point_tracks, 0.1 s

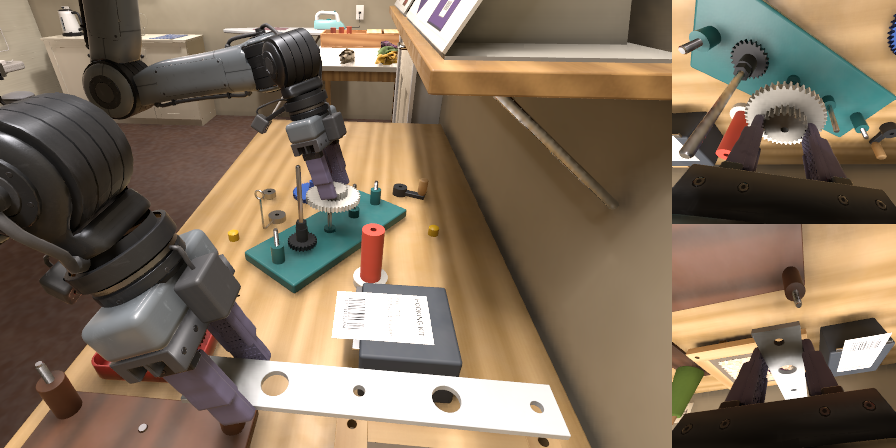R -78 129 308, 42 78 46, 9 -54 83, 42. L -4 -67 634, 30 86 40, 38 -50 78, 46. Base. Camera 409, 0 -84 -54
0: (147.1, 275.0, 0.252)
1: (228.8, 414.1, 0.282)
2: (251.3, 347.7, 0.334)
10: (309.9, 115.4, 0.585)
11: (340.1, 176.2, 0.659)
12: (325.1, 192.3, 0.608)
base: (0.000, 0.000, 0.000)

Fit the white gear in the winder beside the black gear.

0: (146.9, 274.2, 0.252)
1: (231.6, 407.1, 0.286)
2: (250.4, 351.5, 0.329)
10: (306.6, 127.7, 0.608)
11: (336.2, 186.8, 0.676)
12: (322.2, 200.4, 0.633)
